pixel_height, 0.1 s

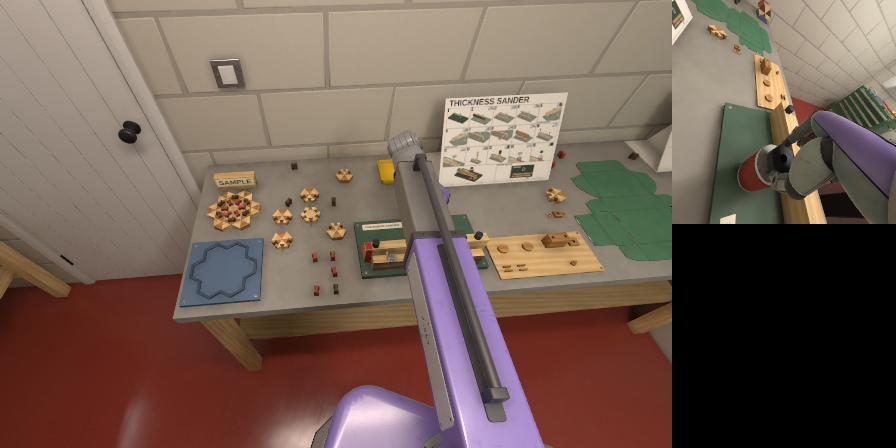R 273 699 577, 0 100 0, 87 0 -50, 15, tips 13 26 123, 16 80 123, 7 33 70, -8 29 65, -17 31 57. Base. Camera 827, 0 80 60, 100 0 0

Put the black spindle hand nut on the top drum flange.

R429211128500500500488t501502499i500502500m500500500r500500500l501500500 B500500500
